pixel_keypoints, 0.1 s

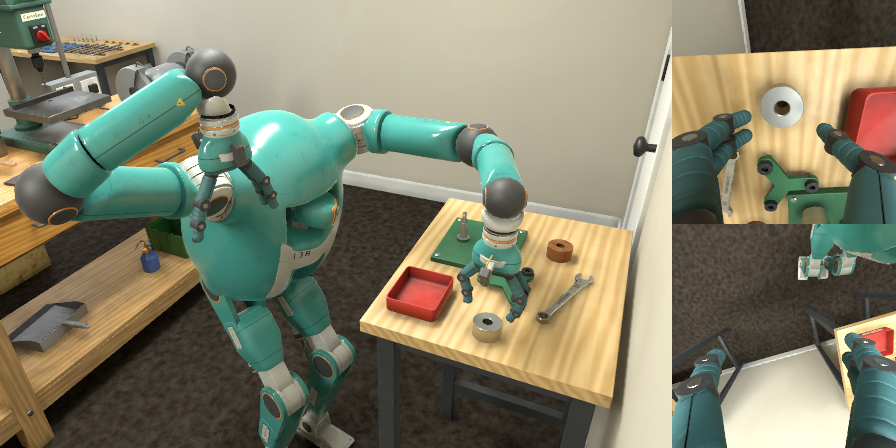R -168 -15 903, 5 86 50, 68 -40 62, 126, tips 0 -75 146, 12 74 147, -12 74 147. L 300 155 1054, 4 86 52, -83 -25 49, 71, tips 0 45 146, 12 -43 146, -12 -43 147. Base. Camera 1591, -5 -86 -50

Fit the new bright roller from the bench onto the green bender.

R388385500 L659548495629613497677637494t500500500i500500500m500500500
